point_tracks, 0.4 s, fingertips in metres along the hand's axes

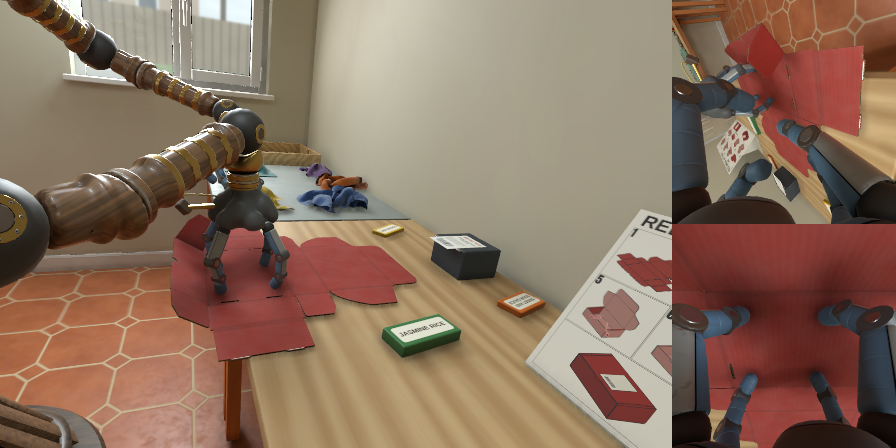R -189 98 785, -7 94 33, 42 -28 86, 120, tips 0 -70 179, 69 0 179, 0 69 179, -73 1 179. L -271 -91 999, 20 85 -49, -74 46 49, 15, tips 0 0 178, 58 0 166, 0 -34 132, -60 0 166. Base. Camera 380, 10 -94 -31
0: (242.7, 215.3, 0.745)
1: (220.4, 284.5, 0.725)
2: (263.3, 258.3, 0.845)
3 thumb: (0.000, -0.070, 0.179)
4 index: (0.069, 0.000, 0.179)
5 middle: (0.000, 0.069, 0.179)
6 ring: (-0.073, 0.001, 0.179)
10: (229.1, 153.6, 1.059)
11: (227.9, 191.5, 1.008)
12: (235.9, 184.8, 0.991)
13 thumb: (0.000, 0.000, 0.178)
14 index: (0.058, 0.000, 0.166)
15 middle: (0.000, -0.034, 0.132)
16 ring: (-0.060, 0.000, 0.166)
base: (0.000, 0.000, 0.000)

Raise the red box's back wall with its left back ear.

0: (235.8, 220.5, 0.744)
1: (220.6, 291.3, 0.729)
2: (262.9, 260.5, 0.846)
4 index: (0.073, 0.003, 0.181)
6 ring: (-0.077, 0.002, 0.180)
10: (242.7, 169.8, 1.091)
11: (242.6, 203.8, 1.025)
12: (250.8, 196.4, 1.012)
13 thumb: (0.000, -0.001, 0.178)
14 index: (0.065, 0.000, 0.171)
15 middle: (0.000, -0.034, 0.133)
16 ring: (-0.067, 0.000, 0.171)
